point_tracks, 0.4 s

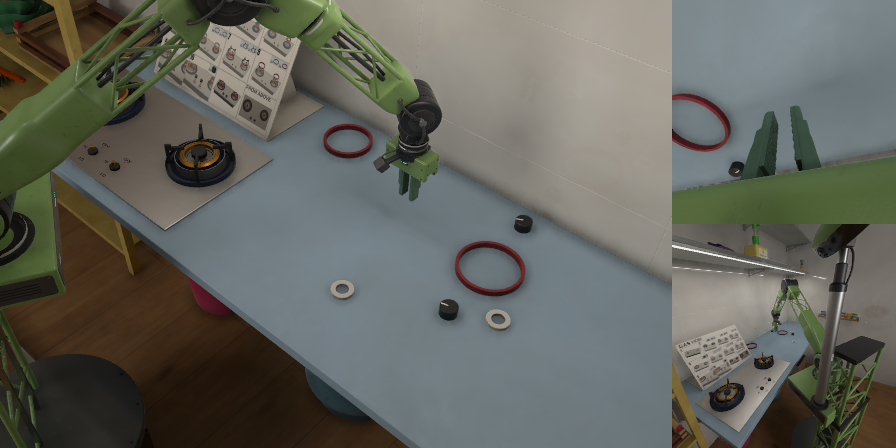R 162 -61 1658, 0 72 70, -72 -49 50, 18. Base. Camera 2077, 0 -72 -70
0: (411.1, 154.0, 1.574)
1: (413.7, 199.8, 1.649)
2: (400.7, 191.8, 1.668)
base: (0.000, 0.000, 0.000)

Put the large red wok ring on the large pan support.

0: (411.0, 154.1, 1.574)
1: (413.6, 199.9, 1.648)
2: (400.6, 191.9, 1.667)
base: (0.054, -0.095, 0.023)
